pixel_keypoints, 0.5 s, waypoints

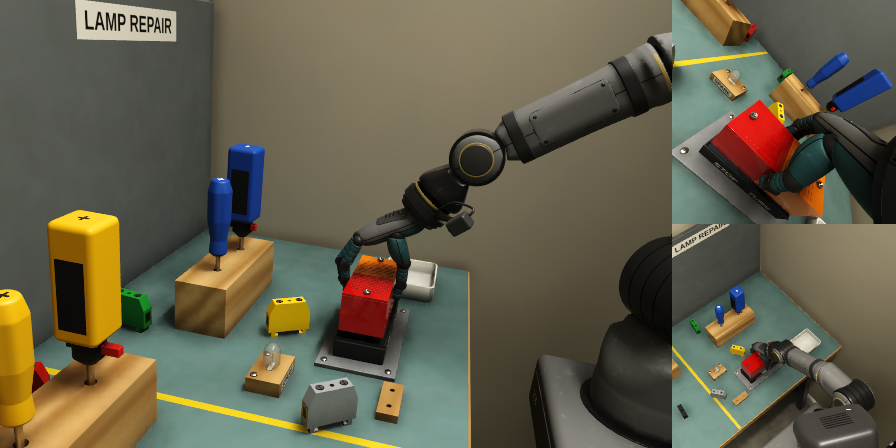R 48 84 745, -9 94 32, -97 -15 18, 51, tips 13 8 105, 20 71 105, 6 71 105. Base. Camera 385, 9 -94 -32

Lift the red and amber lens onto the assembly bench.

R538393518548529519507519515t501521497i499490499m500488498 B500500500
